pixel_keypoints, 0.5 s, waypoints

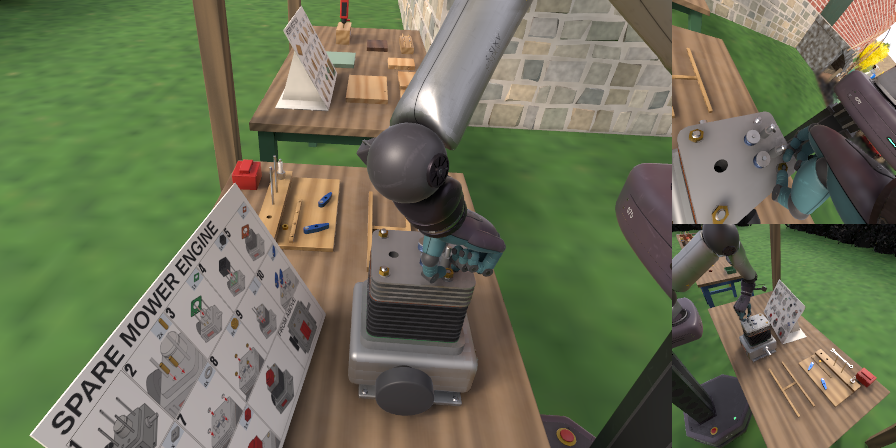R 154 71 607, -3 81 58, 87 -27 41, 5, tips 17 32 107, 18 61 109, 6 43 66, -9 40 59, -21 41 53. Base. Camera 628, 3 -81 -59

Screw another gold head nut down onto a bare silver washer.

R629466497607584492616567506t500501500i500501499m500500506r499500505l500499504 B500500500
